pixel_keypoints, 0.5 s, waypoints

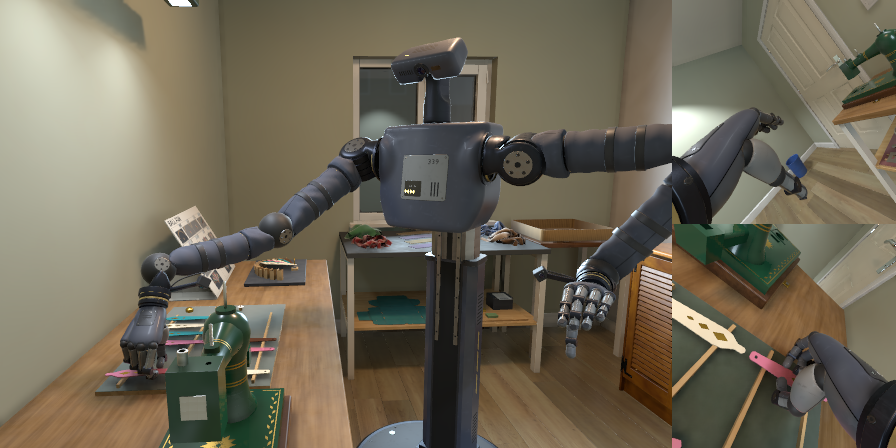R -368 310 877, 1 99 17, 5 17 -98, 8, tips 18 29 106, 18 60 108, 7 44 70, -10 40 63, -21 40 57. L 397 192 729, -43 78 -46, 42 62 66, 96, tips 15 12 123, 21 -106 124, 4 -106 125, -13 -107 122, -28 -104 102. Base. Camera 459, -1 -99 -16

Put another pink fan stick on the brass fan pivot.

R331588564338664558334671566t500501500i500498499m500500500r500500501l500500500 L742579500 B500500500
